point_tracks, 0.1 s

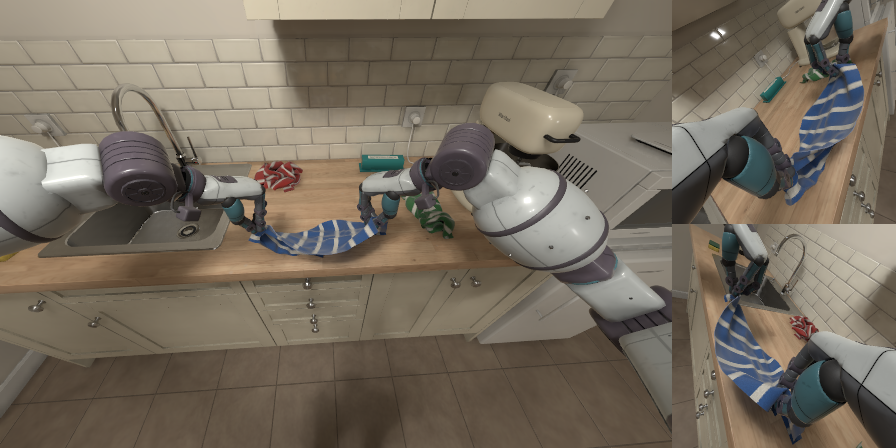R 95 -9 568, -5 68 74, -74 -52 43, 0, tips 22 49 152, 29 68 154, 6 65 153. L -195 3 549, 5 66 75, -60 62 -51, 0, tips 20 -50 153, 30 -60 154, 5 -63 154. Base. Head -5 45. Camera 1451, 0 -71 -71
0: (382.2, 181.0, 0.479)
1: (375.6, 221.6, 0.563)
2: (369.2, 217.5, 0.572)
3: (0.022, 0.049, 0.152)
4: (0.029, 0.068, 0.154)
5: (0.006, 0.065, 0.153)
10: (237.1, 185.9, 0.459)
11: (252.2, 226.7, 0.544)
12: (258.6, 221.6, 0.554)
13: (0.020, -0.050, 0.153)
14: (0.030, -0.060, 0.154)
15: (0.005, -0.063, 0.154)
base: (0.000, 0.000, 0.000)
head: (-0.086, 0.785)

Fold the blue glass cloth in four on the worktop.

0: (387.0, 169.9, 0.452)
1: (377.5, 213.0, 0.539)
2: (371.0, 208.6, 0.547)
3: (0.023, 0.058, 0.149)
4: (0.029, 0.060, 0.151)
10: (230.8, 175.7, 0.437)
11: (249.4, 218.6, 0.525)
12: (255.8, 213.2, 0.535)
13: (0.026, -0.086, 0.137)
14: (0.028, -0.037, 0.143)
15: (0.007, -0.052, 0.148)
